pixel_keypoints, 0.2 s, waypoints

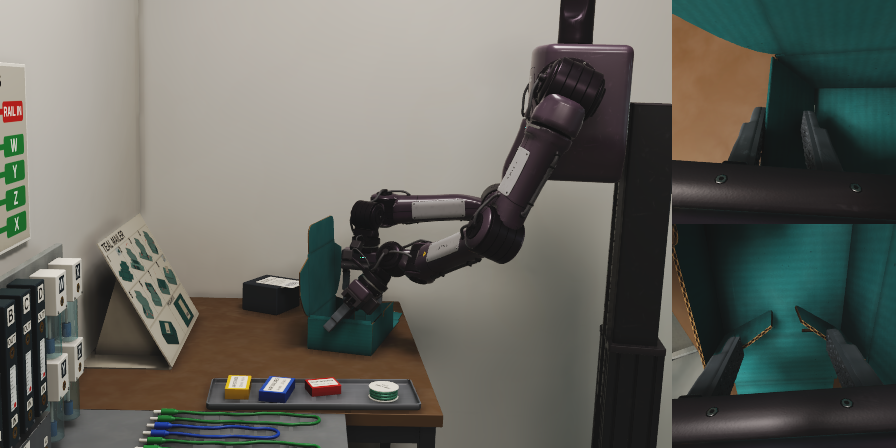R 67 183 2062, -5 98 17, -97 -9 21, 73. L -9 233 1885, -68 73 5, 25 17 95, 31. Base. Camera 589, 3 -99 -16

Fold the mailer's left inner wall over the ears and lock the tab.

R529545502546618501506611502 L529605499496664495491662499 B500500500
